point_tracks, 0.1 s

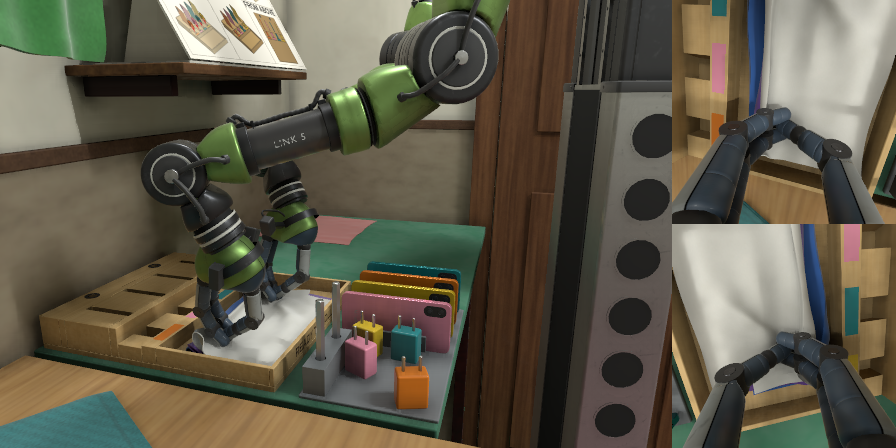R -98 112 850, -22 97 10, -92 -24 30, 0, tips 0 -1 142, 12 1 145, -12 -1 145. L -147 148 709, -12 86 50, 94 26 -21, 0, tips 0 0 142, 12 -1 145, -12 0 145. Base. Camera 350, -1 -97 -25
0: (290.7, 220.5, 0.839)
1: (280.4, 293.2, 0.847)
2: (269.6, 289.8, 0.853)
3: (0.000, -0.001, 0.142)
4: (0.012, 0.001, 0.145)
5: (-0.012, -0.001, 0.145)
10: (229.5, 259.0, 0.649)
11: (234.3, 333.5, 0.707)
12: (221.2, 329.1, 0.711)
13: (0.000, 0.000, 0.142)
14: (0.012, -0.001, 0.145)
15: (-0.012, 0.000, 0.145)
base: (0.000, 0.000, 0.000)

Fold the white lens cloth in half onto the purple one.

0: (286.8, 220.7, 0.841)
1: (276.7, 293.1, 0.850)
2: (265.9, 289.7, 0.856)
3: (0.000, 0.017, 0.131)
4: (0.012, -0.015, 0.136)
5: (-0.012, -0.017, 0.135)
10: (224.7, 258.7, 0.651)
11: (229.8, 333.0, 0.708)
12: (216.8, 328.6, 0.713)
13: (0.000, -0.018, 0.130)
14: (0.012, 0.015, 0.136)
15: (-0.012, 0.016, 0.135)
